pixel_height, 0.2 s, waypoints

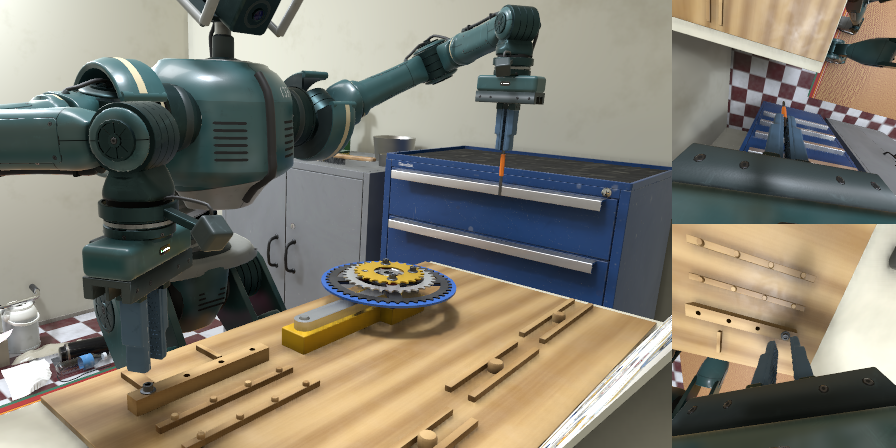R -175 256 512, 1 100 1, -23 1 -97, 19. L 312 88 1052, 0 100 0, -76 0 65, 4. Base. Camera 321, 1 23 97, 100 -4 0

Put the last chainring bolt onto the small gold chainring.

R146366049499493500500 L504143233500500500496 B500500500
